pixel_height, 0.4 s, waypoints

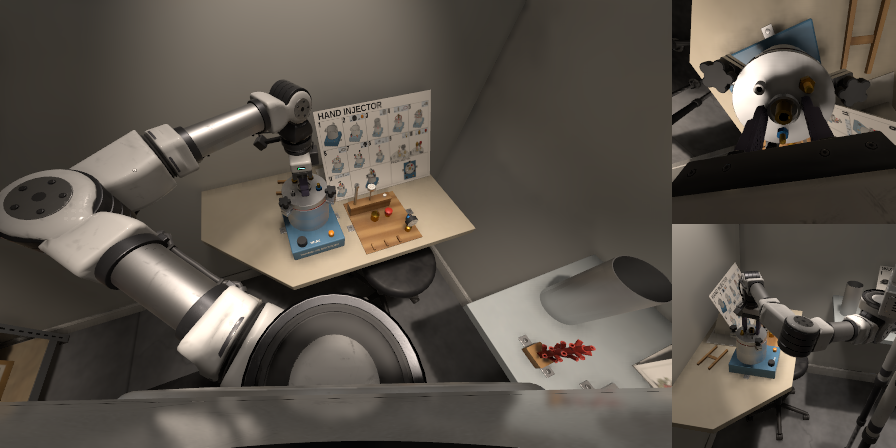R -88 445 444, 0 100 0, -19 0 98, 45. Base. Head -1 55. Camera 624, 0 82 57, 100 0 0

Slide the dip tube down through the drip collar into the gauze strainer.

R304179197500500500500 B500500500 E500500
